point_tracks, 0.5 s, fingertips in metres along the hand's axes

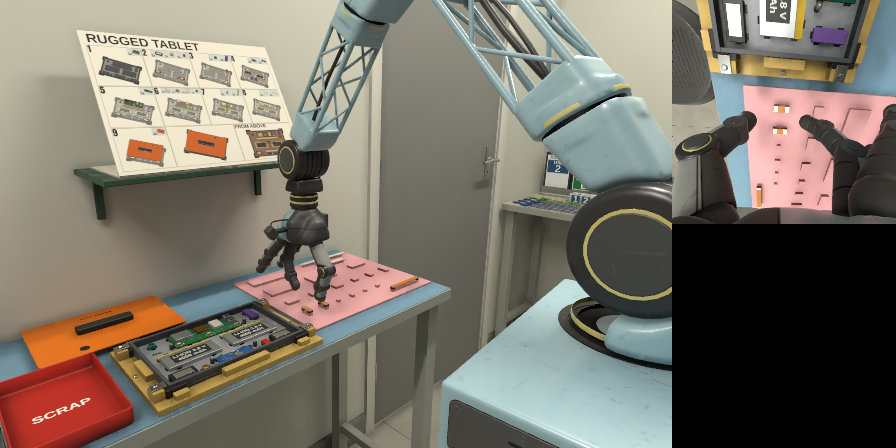R -69 134 1007, -1 97 25, -69 -19 70, 58, tips 0 -50 176, 30 125 157, 0 32 178, -30 124 158. Base. Camera 461, 0 -97 -25
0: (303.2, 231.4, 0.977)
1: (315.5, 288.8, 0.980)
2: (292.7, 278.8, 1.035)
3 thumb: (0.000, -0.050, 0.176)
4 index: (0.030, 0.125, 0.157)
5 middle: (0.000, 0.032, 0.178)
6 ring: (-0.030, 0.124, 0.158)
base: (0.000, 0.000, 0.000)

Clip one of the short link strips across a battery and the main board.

0: (304.5, 233.6, 0.979)
1: (311.8, 288.7, 0.994)
2: (299.2, 282.7, 1.026)
3 thumb: (0.000, -0.028, 0.176)
4 index: (0.030, 0.124, 0.157)
5 middle: (0.000, 0.018, 0.178)
6 ring: (-0.030, 0.125, 0.157)
